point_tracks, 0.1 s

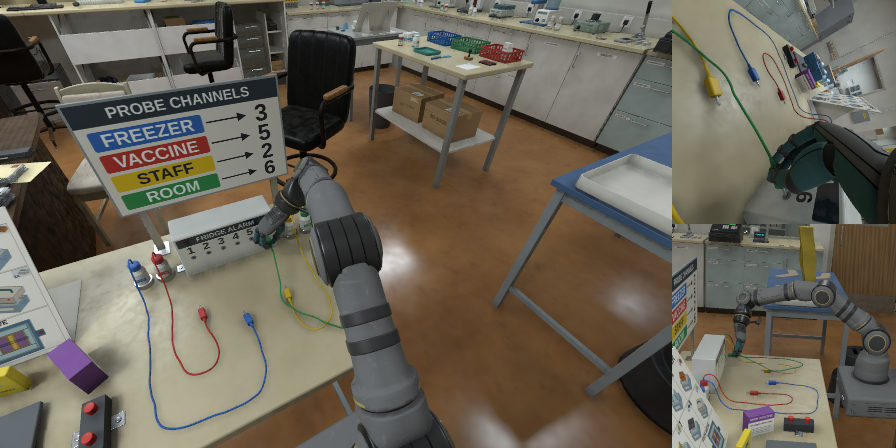R -168 46 789, -19 56 81, -79 40 -46, 7, tips 13 29 105, 19 49 105, 4 49 105. Base. Camera 622, 0 -75 -66
0: (269.7, 213.6, 0.693)
1: (273.6, 238.8, 0.796)
2: (264.0, 243.4, 0.783)
3: (0.013, 0.029, 0.105)
4: (0.019, 0.049, 0.105)
5: (0.004, 0.049, 0.105)
base: (0.000, 0.000, 0.000)

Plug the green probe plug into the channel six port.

0: (268.8, 211.9, 0.697)
1: (271.4, 237.7, 0.799)
2: (264.5, 241.0, 0.789)
3: (0.015, 0.047, 0.098)
4: (0.018, 0.042, 0.103)
5: (0.004, 0.038, 0.101)
base: (0.000, 0.000, -0.001)
